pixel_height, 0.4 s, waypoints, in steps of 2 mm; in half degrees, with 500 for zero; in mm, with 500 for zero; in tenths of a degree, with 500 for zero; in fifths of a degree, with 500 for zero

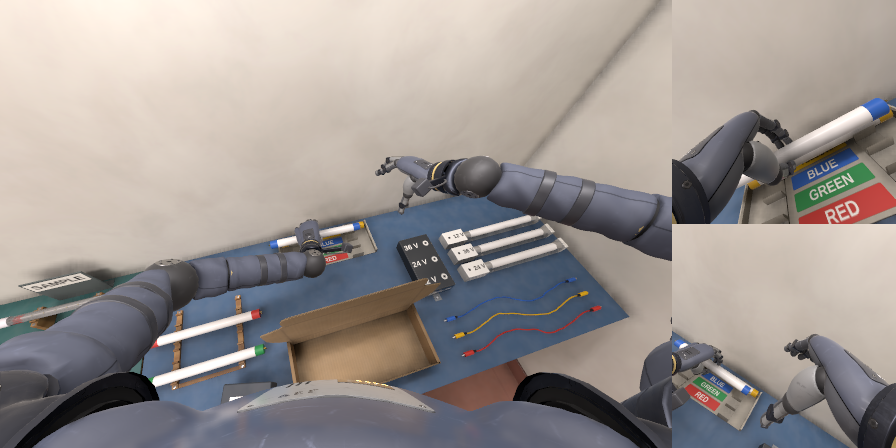R 140 472 428, -29 95 13, -39 -24 89, 96, tips 15 -12 123, 21 106 124, 4 106 125, -13 107 122, -28 104 102. L -69 730 454, 3 92 40, 26 38 -89, 22, tips 14 -28 124, 24 -65 126, 6 -65 125, -10 -43 56, -22 -42 51. Base. Head 0 56. Camera 1593, 0 83 56, 100 0 0

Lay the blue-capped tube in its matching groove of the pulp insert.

R390189560t500500500r500500500 L323236418501500501485t502487496i499506498m500506498r500501500l500500500 B500500500 E500500
